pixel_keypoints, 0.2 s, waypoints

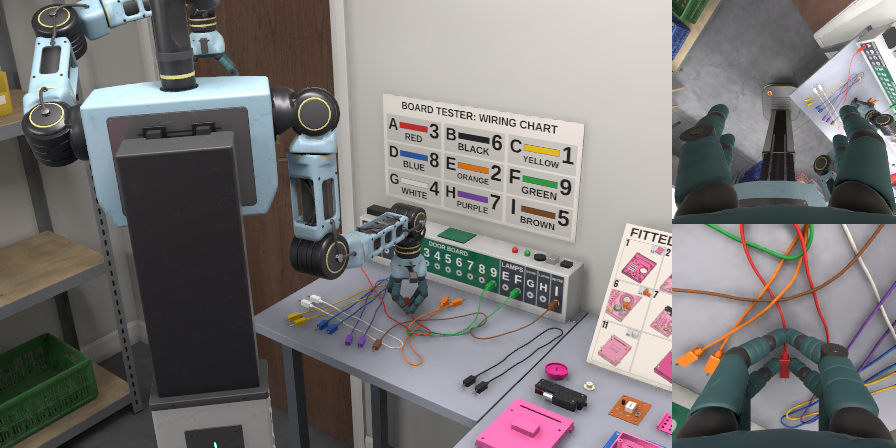R 173 190 1810, 6 91 40, -100 8 -4, 0, tips 19 -3 131, 19 6 132, -19 11 130, -19 -10 130. L -283 -303 1727, 5 91 40, 99 -9 8, 112, tips 19 66 131, 19 -66 131, -19 -66 131, -19 66 131. Base. Camera 936, -5 -91 -40

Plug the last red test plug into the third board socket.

R570527493576595493567595494t500529479i500458464m500460470r500539470 L369220500 B500500500
